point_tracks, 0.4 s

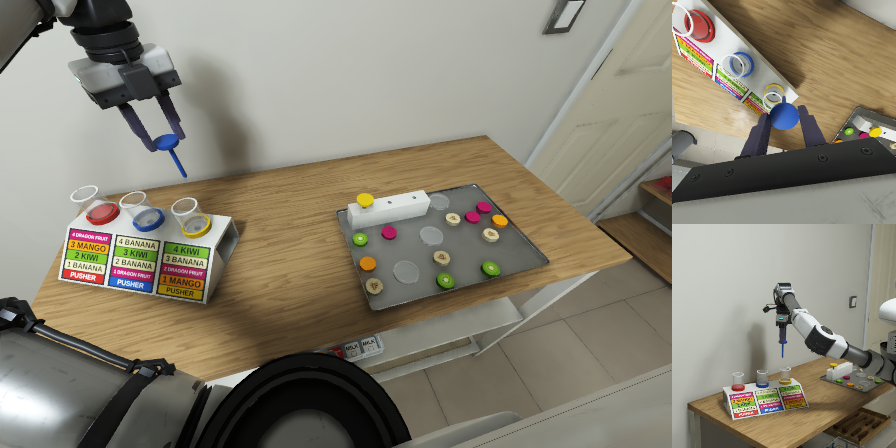R -288 -145 442, 0 65 76, 67 -56 48, 39. Base. Head -15 49. Camera 506, 0 -66 -75
0: (117.7, 54.4, 0.351)
1: (144.8, 143.3, 0.428)
2: (179.4, 129.1, 0.456)
base: (0.000, 0.000, 0.000)
head: (-0.265, 0.853)

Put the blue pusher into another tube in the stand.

0: (46.1, 72.4, 0.353)
1: (86.8, 157.1, 0.431)
2: (122.7, 143.0, 0.457)
